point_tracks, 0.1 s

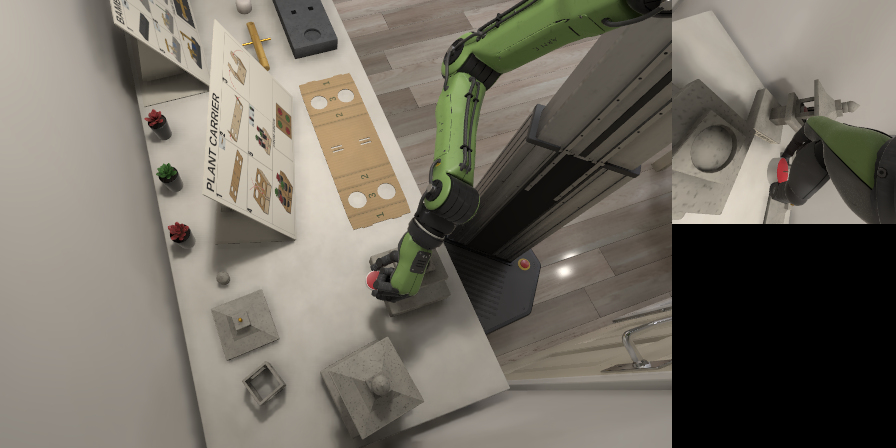R 79 110 796, -62 24 74, 0 95 -31, 20, tips 15 22 124, 16 69 125, 7 44 63, -10 42 56. Base. Camera 931, 3 -38 -93
0: (425.0, 269.9, 0.707)
1: (375.8, 269.7, 0.802)
2: (376.4, 290.3, 0.789)
3: (0.015, 0.022, 0.124)
4: (0.016, 0.069, 0.125)
5: (0.007, 0.044, 0.063)
6: (-0.010, 0.042, 0.056)
base: (0.000, 0.000, 0.000)

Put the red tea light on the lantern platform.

0: (447.4, 252.2, 0.701)
1: (394.9, 261.7, 0.791)
2: (396.6, 274.4, 0.783)
3: (0.016, 0.034, 0.122)
4: (0.016, 0.058, 0.123)
6: (-0.010, 0.041, 0.057)
